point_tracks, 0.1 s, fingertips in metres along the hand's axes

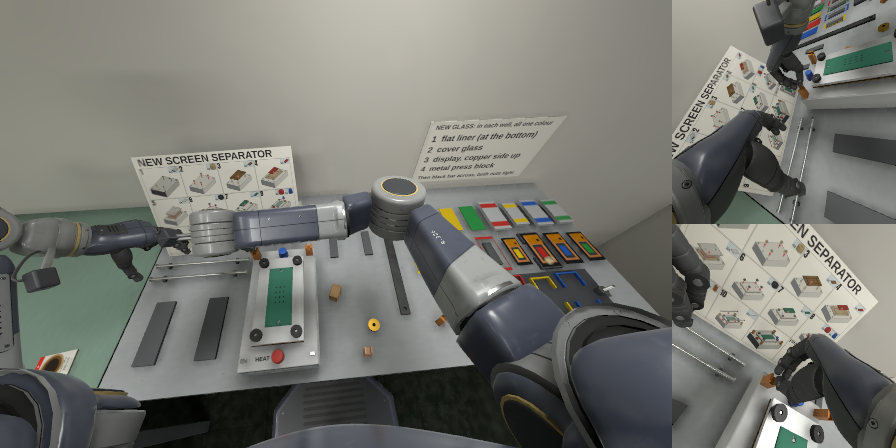R -216 56 578, -1 62 78, -12 -78 62, 0, tips 16 40 122, 23 55 124, 6 55 124, -10 40 65, -21 39 59. L -393 84 505, 0 62 78, -69 56 -45, 86, tips 15 4 125, 23 -97 126, 7 -97 125, -10 -40 66, -22 -39 60. Base. Head -6 52. Camera 622, 0 -62 -78
0: (235.3, 214.2, 0.484)
1: (250.8, 247.8, 0.572)
2: (251.7, 241.3, 0.585)
3 thumb: (0.016, 0.040, 0.122)
4 index: (0.023, 0.055, 0.124)
5 middle: (0.006, 0.055, 0.124)
6 ring: (-0.010, 0.040, 0.065)
7 little: (-0.021, 0.039, 0.059)
10: (120.7, 228.4, 0.411)
11: (135.0, 276.3, 0.481)
12: (184.2, 246.1, 0.529)
13 thumb: (0.015, 0.004, 0.125)
14 index: (0.023, -0.097, 0.126)
15 middle: (0.007, -0.097, 0.125)
16 ring: (-0.010, -0.040, 0.066)
17 little: (-0.022, -0.039, 0.060)
base: (0.000, 0.000, 0.000)
head: (-0.101, 0.900)

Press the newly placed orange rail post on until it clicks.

0: (235.4, 214.3, 0.485)
1: (250.7, 248.5, 0.571)
2: (251.8, 240.8, 0.586)
3 thumb: (0.015, 0.037, 0.124)
4 index: (0.024, 0.056, 0.125)
5 middle: (0.006, 0.056, 0.125)
6 ring: (-0.010, 0.040, 0.066)
7 little: (-0.021, 0.039, 0.060)
10: (120.8, 228.4, 0.411)
11: (135.1, 276.2, 0.481)
12: (184.1, 246.1, 0.529)
16 ring: (-0.010, -0.040, 0.067)
17 little: (-0.021, -0.039, 0.060)
